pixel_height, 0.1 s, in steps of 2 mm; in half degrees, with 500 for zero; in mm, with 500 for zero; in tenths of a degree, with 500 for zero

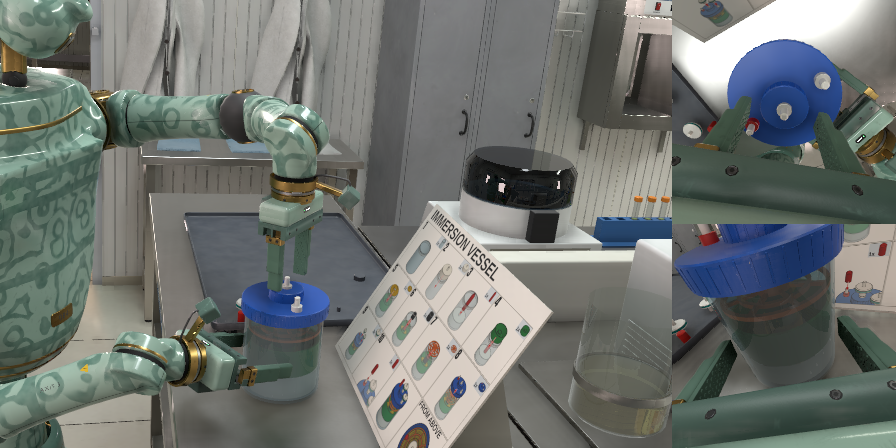R -65 578 1089, 71 23 67, 68 0 -73, 105. L -32 457 1122, 1 100 1, -44 1 -90, 66. Base. Camera 1522, 3 31 95, 100 -9 0

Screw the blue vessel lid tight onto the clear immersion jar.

R258354472 L288273532500441500500
